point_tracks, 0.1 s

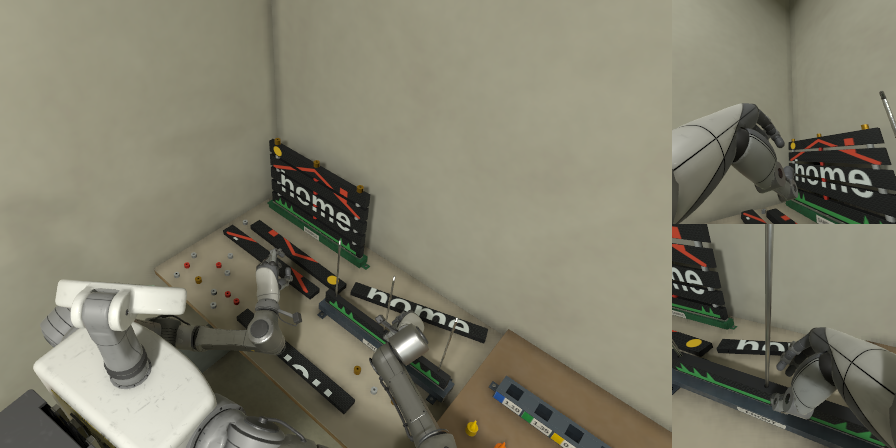R 162 306 1390, -38 42 83, 67 -49 56, 36, tips 14 25 134, 26 77 135, 6 77 135, -11 44 70. L -147 110 1407, 32 -37 87, 36 90 26, 19, tips 15 -25 123, 17 -74 124, 7 -47 80, -11 -43 71. Base. Camera 1270, 4 -73 -68
0: (412.7, 318.7, 1.291)
1: (385.5, 335.4, 1.374)
2: (397.2, 323.4, 1.405)
3: (0.014, 0.025, 0.134)
4: (0.026, 0.077, 0.135)
5: (0.006, 0.077, 0.135)
6: (-0.011, 0.044, 0.070)
10: (266.5, 280.3, 1.303)
11: (287.3, 266.5, 1.412)
12: (282.1, 254.7, 1.402)
13: (0.015, -0.025, 0.123)
14: (0.017, -0.074, 0.124)
15: (0.007, -0.047, 0.080)
16: (-0.011, -0.043, 0.071)
base: (0.000, 0.000, 0.000)

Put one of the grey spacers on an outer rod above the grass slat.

0: (413.0, 318.7, 1.289)
1: (385.7, 335.4, 1.373)
2: (397.4, 323.5, 1.404)
3: (0.015, 0.024, 0.134)
6: (-0.011, 0.044, 0.071)
10: (254.7, 275.0, 1.330)
11: (273.5, 264.2, 1.444)
12: (267.4, 253.4, 1.438)
13: (0.015, -0.024, 0.123)
14: (0.017, -0.073, 0.123)
16: (-0.011, -0.043, 0.072)
